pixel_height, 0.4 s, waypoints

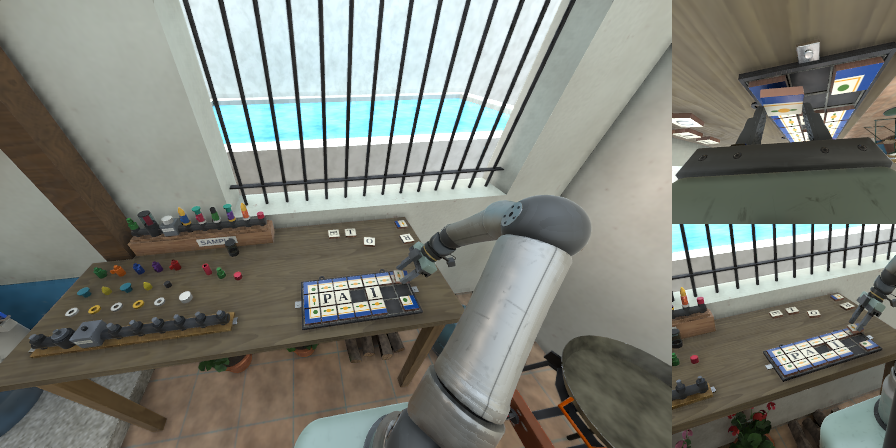R 240 650 522, -56 83 0, 0 0 -100, 49. Camera 704, 0 63 78, 100 0 0

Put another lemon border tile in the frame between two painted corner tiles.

R403283044499483500489
